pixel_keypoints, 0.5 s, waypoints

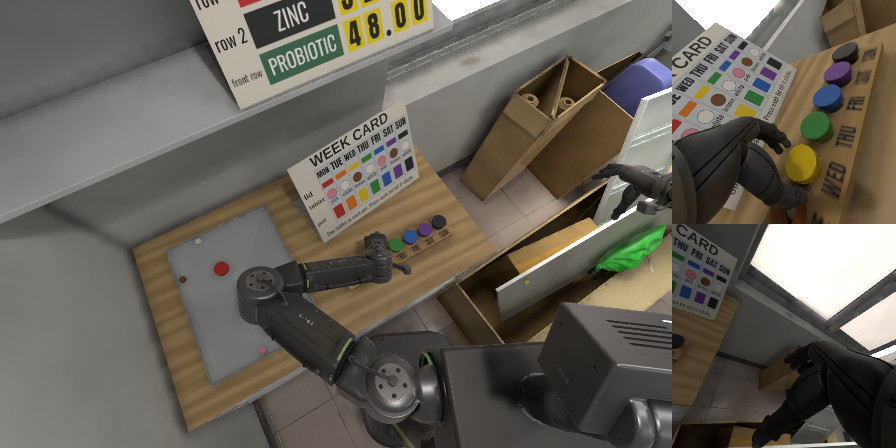R 595 -63 703, 2 39 92, -6 -92 39, 81, tips 13 -10 103, 18 89 104, 3 90 105, -11 90 102, -24 88 86. L 130 83 988, 3 39 92, -7 92 -38, 51, tips 12 -5 104, 22 -68 105, 6 -69 105, -8 -35 48, -18 -35 44. Base. Camera 1009, -3 -39 -92

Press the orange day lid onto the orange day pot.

R816410499t500500500i500500500 L478556465483593465479552472t500505500i498491500m500492500r500501506l501502505 B500500500
